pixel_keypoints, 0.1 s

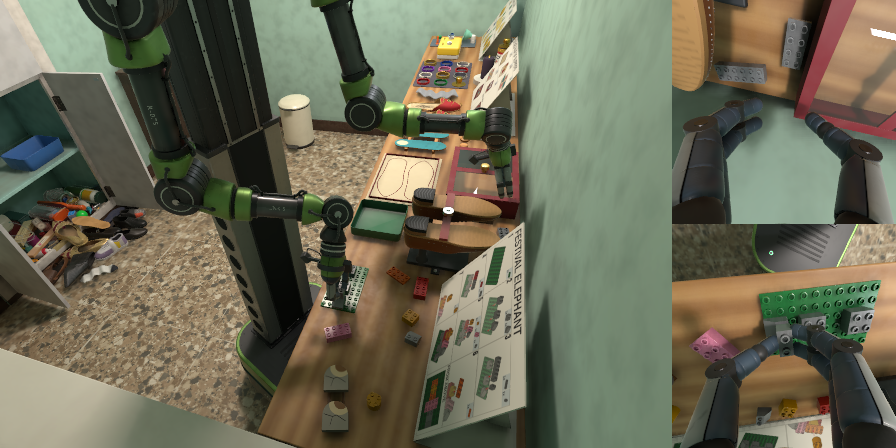R 5 174 1034, 11 68 73, 29 -72 63, 9, tips 0 -12 144, 12 14 146, -12 14 146. L 504 -108 1182, 32 82 47, 25 -56 79, 47, tips 0 32 145, 12 -31 146, -12 -32 146. Base. Camera 869, -8 -75 -66

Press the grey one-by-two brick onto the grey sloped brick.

R496556500500603503503593497t500525486i500476489m500476488 L663391505671440497663457502t500500500i500500500m500500500 B500500500
